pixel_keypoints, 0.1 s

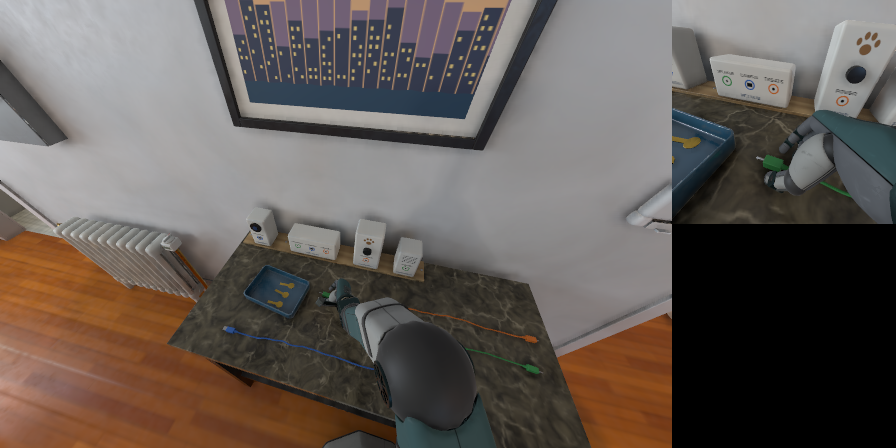R -25 253 808, -52 43 74, 39 -65 65, 20, tips 15 22 124, 15 71 125, 6 44 74. Base. Head 75 45. Camera 769, 0 -71 -71

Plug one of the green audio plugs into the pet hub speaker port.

R510593509491609512493599503t500500500i499500500m500500500 B500500500
